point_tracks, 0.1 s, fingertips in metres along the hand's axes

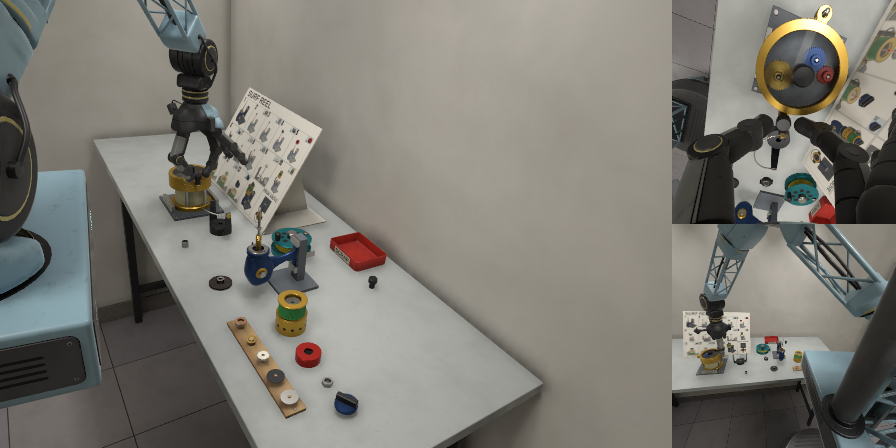R -346 -132 1185, -10 88 47, 64 -30 71, 25, tips 0 -25 176, 30 124 158, 0 23 178, -30 123 158. Camera 603, 11 -88 -47
0: (195.3, 123.5, 1.129)
1: (189.3, 172.2, 1.169)
2: (204.4, 168.3, 1.200)
3 thumb: (0.000, -0.025, 0.176)
4 index: (0.030, 0.124, 0.158)
5 middle: (0.000, 0.023, 0.178)
6 ring: (-0.030, 0.123, 0.158)

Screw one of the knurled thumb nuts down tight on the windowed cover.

0: (195.2, 123.7, 1.128)
1: (191.9, 173.4, 1.164)
2: (200.8, 167.5, 1.203)
3 thumb: (0.000, -0.026, 0.176)
4 index: (0.030, 0.124, 0.157)
6 ring: (-0.030, 0.124, 0.157)
